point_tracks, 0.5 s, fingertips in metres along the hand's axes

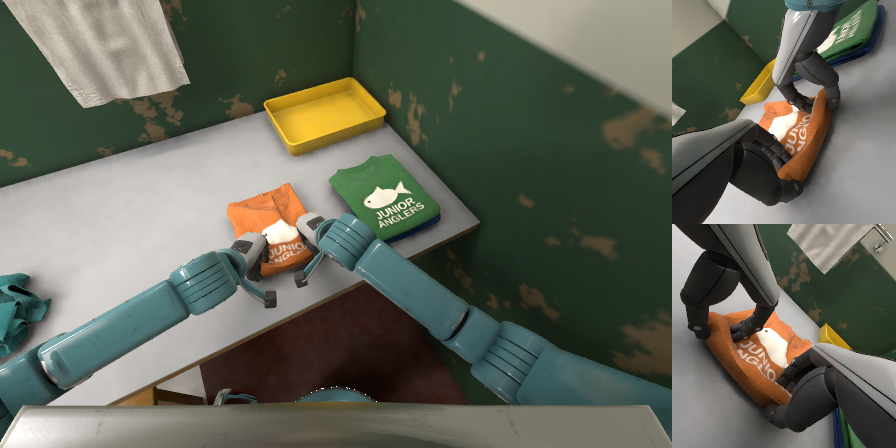R -52 53 657, -3 51 86, -49 -76 43, 28, tips 15 26 124, 21 68 126, 4 68 125. L -161 91 628, -3 51 86, -10 86 -51, 26, tips 16 -27 125, 21 -67 126, 4 -68 125. Base. Head 0 56. Camera 594, 0 -56 -83
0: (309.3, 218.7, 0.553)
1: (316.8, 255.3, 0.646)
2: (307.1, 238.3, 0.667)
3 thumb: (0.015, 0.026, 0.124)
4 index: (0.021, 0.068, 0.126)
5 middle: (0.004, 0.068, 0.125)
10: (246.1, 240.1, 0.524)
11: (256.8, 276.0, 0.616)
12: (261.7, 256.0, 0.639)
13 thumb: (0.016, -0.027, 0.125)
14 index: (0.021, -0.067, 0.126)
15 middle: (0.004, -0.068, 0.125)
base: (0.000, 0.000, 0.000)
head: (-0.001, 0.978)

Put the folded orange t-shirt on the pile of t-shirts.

0: (308.4, 218.2, 0.557)
1: (313.6, 250.4, 0.655)
2: (309.1, 242.6, 0.665)
3 thumb: (0.015, 0.033, 0.124)
4 index: (0.021, 0.057, 0.126)
5 middle: (0.004, 0.060, 0.125)
10: (247.1, 239.2, 0.528)
11: (258.3, 271.6, 0.624)
12: (261.3, 259.4, 0.639)
13 thumb: (0.015, -0.036, 0.125)
14 index: (0.021, -0.057, 0.125)
15 middle: (0.004, -0.058, 0.125)
